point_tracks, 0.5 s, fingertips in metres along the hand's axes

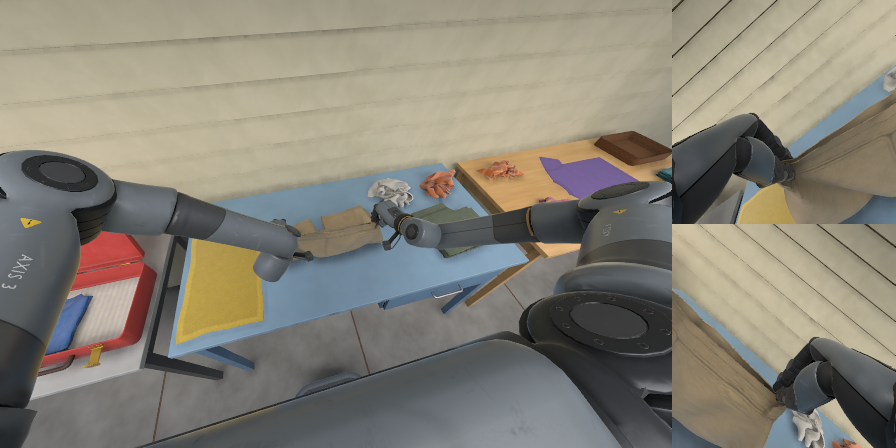R 142 -17 801, -18 25 95, -37 -92 17, 0, tips 14 41 123, 24 48 124, 6 53 125, -13 48 121. L -173 42 747, -8 27 96, 21 95 -25, 0, tips 16 -36 125, 24 -51 125, 6 -51 126, -13 -48 120. Base. Head -14 52. Camera 1686, 0 -62 -78
0: (388.0, 207.9, 0.687)
1: (375.7, 220.9, 0.800)
2: (373.5, 215.8, 0.803)
3 thumb: (0.014, 0.041, 0.123)
4 index: (0.024, 0.048, 0.124)
5 middle: (0.006, 0.053, 0.125)
6 ring: (-0.013, 0.048, 0.121)
10: (277.2, 226.7, 0.632)
11: (283.7, 238.6, 0.745)
12: (282.7, 232.8, 0.750)
13 thumb: (0.016, -0.036, 0.125)
14 index: (0.024, -0.051, 0.125)
15 middle: (0.006, -0.051, 0.126)
16 ring: (-0.013, -0.048, 0.120)
base: (0.000, 0.000, 0.000)
head: (-0.250, 0.901)

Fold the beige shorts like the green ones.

0: (391.3, 228.7, 0.697)
1: (378.8, 239.5, 0.808)
2: (376.5, 234.4, 0.812)
3 thumb: (0.021, 0.067, 0.110)
4 index: (0.022, 0.033, 0.117)
5 middle: (0.006, 0.044, 0.121)
10: (282.2, 249.4, 0.641)
11: (287.7, 258.6, 0.753)
12: (286.8, 252.8, 0.758)
13 thumb: (0.021, -0.072, 0.109)
14 index: (0.022, -0.031, 0.116)
15 middle: (0.006, -0.039, 0.120)
16 ring: (-0.012, -0.048, 0.120)
